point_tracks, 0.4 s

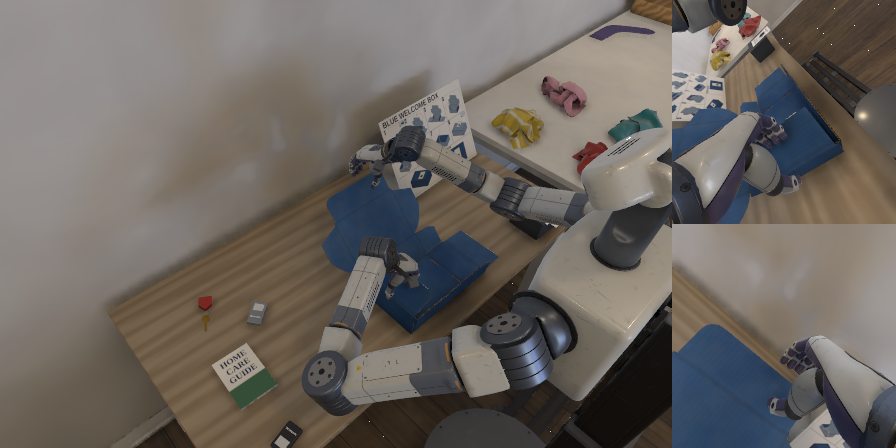R 83 -135 1437, -10 63 77, -74 -56 36, 55, tips 15 12 124, 21 82 125, 4 82 125, -13 82 122, -28 84 109. L 170 173 1298, -7 73 67, -75 41 -52, 58, tips 15 -10 124, 21 -83 125, 4 -84 125, -13 -85 122, -28 -86 109. Base. Camera 1169, 1 -70 -72
0: (369.5, 146.7, 1.344)
1: (373.0, 184.1, 1.423)
2: (353.5, 170.7, 1.450)
3: (0.015, 0.012, 0.124)
4: (0.021, 0.082, 0.125)
5: (0.004, 0.082, 0.125)
6: (-0.013, 0.082, 0.122)
7: (-0.028, 0.084, 0.109)
10: (406.6, 256.8, 1.217)
11: (388.7, 294.9, 1.278)
12: (408.8, 281.0, 1.319)
13: (0.015, -0.010, 0.124)
14: (0.021, -0.083, 0.125)
15: (0.004, -0.084, 0.125)
16: (-0.013, -0.085, 0.122)
17: (-0.028, -0.086, 0.109)
base: (0.000, 0.000, 0.000)

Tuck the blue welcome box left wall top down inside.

0: (374.2, 165.4, 1.370)
1: (377.1, 200.9, 1.449)
2: (357.9, 187.2, 1.476)
3: (0.015, 0.011, 0.124)
5: (0.004, 0.081, 0.125)
6: (-0.012, 0.082, 0.121)
7: (-0.028, 0.085, 0.110)
10: (406.4, 256.9, 1.218)
11: (388.3, 295.2, 1.278)
12: (408.8, 281.0, 1.320)
14: (0.021, -0.085, 0.126)
16: (-0.013, -0.084, 0.122)
17: (-0.028, -0.087, 0.109)
